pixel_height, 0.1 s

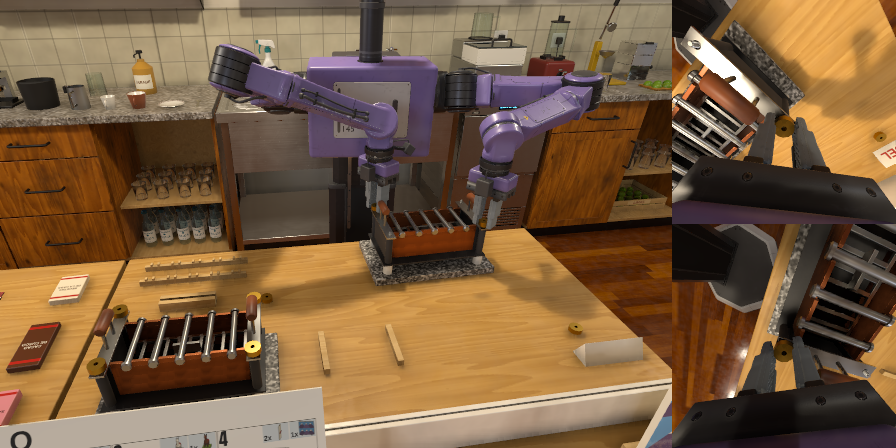R 102 496 974, 0 100 0, 64 0 -77, 25. L 349 496 892, 0 100 0, 71 0 -70, 25. Base. Camera 636, 0 49 87, 100 0 0

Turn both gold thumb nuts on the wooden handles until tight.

R375203140500573500495 L484219140501573499496 B500500500
